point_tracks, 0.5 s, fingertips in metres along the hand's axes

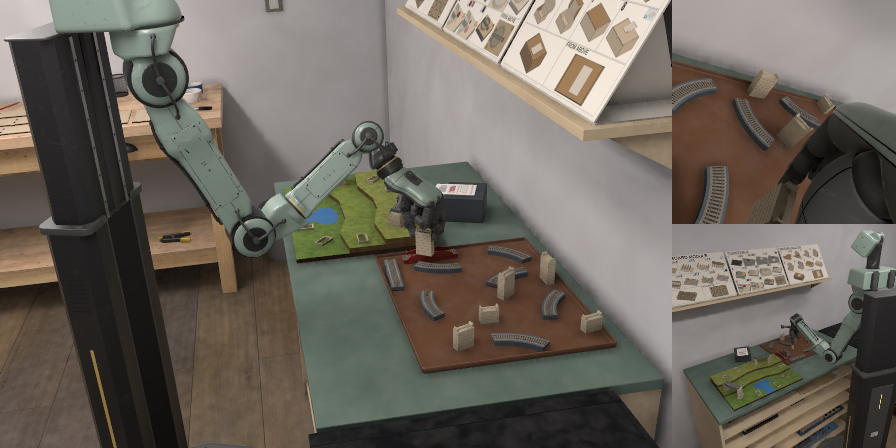R 208 20 1731, 9 91 41, 87 14 -48, 19, tips 20 30 148, 20 83 150, 8 53 76, -14 51 67. Base. Camera 876, -6 -91 -42
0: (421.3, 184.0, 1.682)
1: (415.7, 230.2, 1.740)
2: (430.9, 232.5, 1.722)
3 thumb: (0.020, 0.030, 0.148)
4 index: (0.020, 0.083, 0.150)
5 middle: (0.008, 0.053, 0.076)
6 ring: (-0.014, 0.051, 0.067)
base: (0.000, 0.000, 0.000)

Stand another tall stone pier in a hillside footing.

0: (382.6, 172.5, 1.768)
1: (380.3, 217.6, 1.821)
2: (389.6, 218.3, 1.813)
3 thumb: (0.020, 0.042, 0.145)
4 index: (0.022, 0.072, 0.148)
6 ring: (-0.014, 0.051, 0.068)
